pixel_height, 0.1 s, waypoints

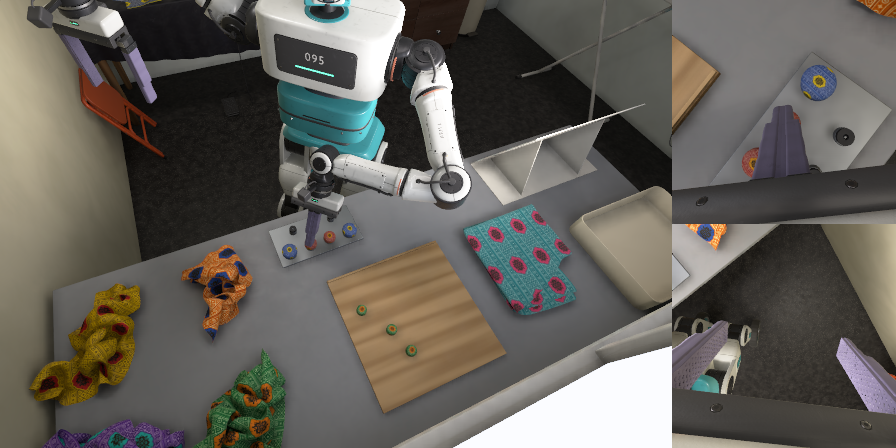R -442 530 661, 0 100 0, -94 0 34, 128. L -34 901 492, -15 91 -38, -93 0 36, 0. Base. Camera 954, 4 85 52, 100 -5 0

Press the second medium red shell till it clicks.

R121086424 L309241043500498501500 B500500500
